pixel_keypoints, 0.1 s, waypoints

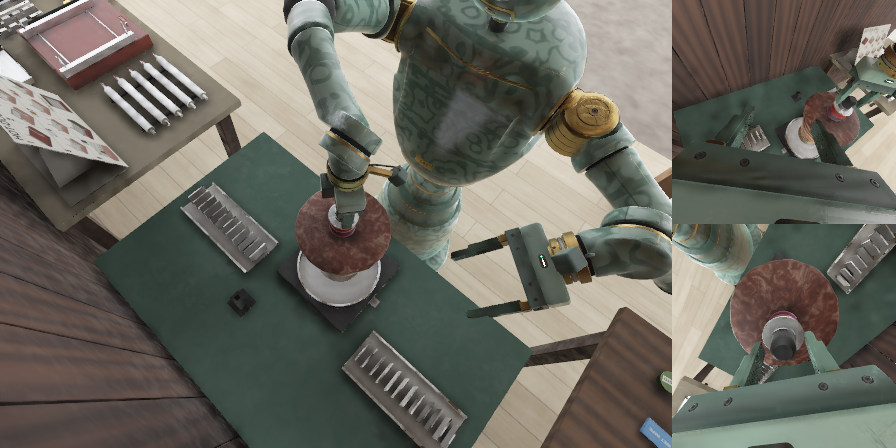R 16 -30 704, -2 42 91, 14 90 -41, 56. L 200 90 540, -83 32 46, -12 -90 41, 80. Base. Camera 1018, 3 -43 -90

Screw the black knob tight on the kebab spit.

R510398435504429447510482444 L717554500621540499639635499 B500500500
